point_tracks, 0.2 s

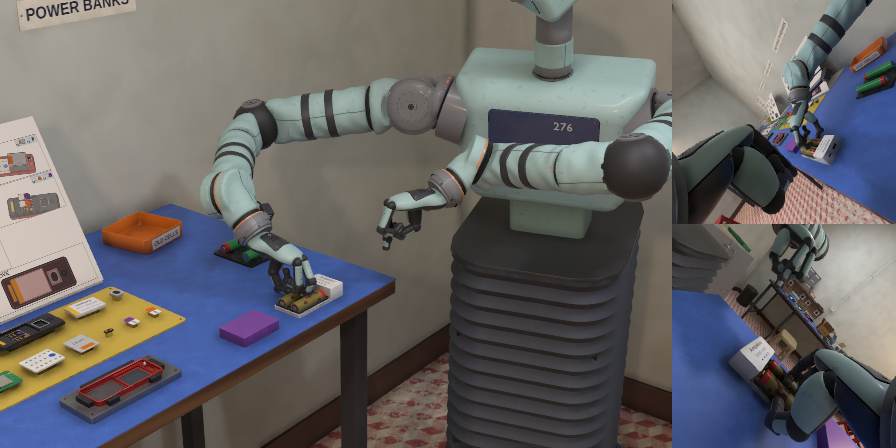R -65 119 1567, 17 96 24, 75 3 -66, 8, tips 15 24 91, 15 53 91, 5 38 53. L 82 34 1563, -37 91 19, 83 24 50, 0, tips 18 -37 67, 15 -38 104, 5 -36 62. Base. Camera 1529, -1 -93 -38
0: (281.1, 225.6, 1.538)
1: (288.5, 296.1, 1.576)
2: (301.2, 297.5, 1.558)
3: (0.015, 0.024, 0.091)
4: (0.015, 0.053, 0.091)
5: (0.005, 0.038, 0.053)
10: (415.3, 175.6, 1.540)
11: (391.2, 245.6, 1.568)
12: (381.2, 242.7, 1.558)
13: (0.018, -0.037, 0.067)
14: (0.015, -0.038, 0.104)
15: (0.005, -0.036, 0.062)
base: (0.000, 0.000, 0.000)

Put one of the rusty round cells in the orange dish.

0: (281.2, 222.3, 1.535)
1: (290.2, 293.1, 1.571)
2: (299.2, 294.2, 1.558)
3: (0.015, 0.033, 0.087)
4: (0.016, 0.045, 0.088)
5: (0.005, 0.037, 0.053)
10: (415.2, 175.7, 1.540)
11: (391.0, 245.7, 1.567)
12: (381.0, 242.9, 1.557)
13: (0.018, -0.037, 0.068)
